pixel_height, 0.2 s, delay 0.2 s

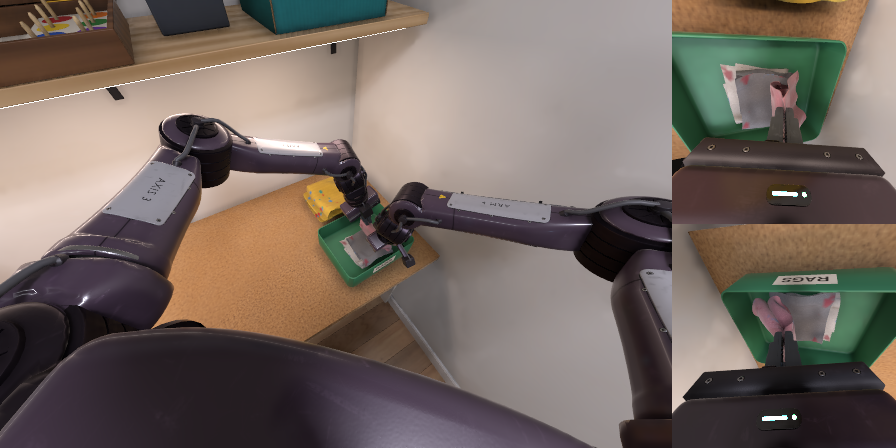R 147 602 378, 6 91 42, -83 28 -48, 3. L 104 602 449, 34 94 5, 82 -32 47, 2. Base. Camera 728, 0 81 59, 100 0 0

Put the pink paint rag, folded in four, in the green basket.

R371246102500500498498 L357228102500500501498 B500500500
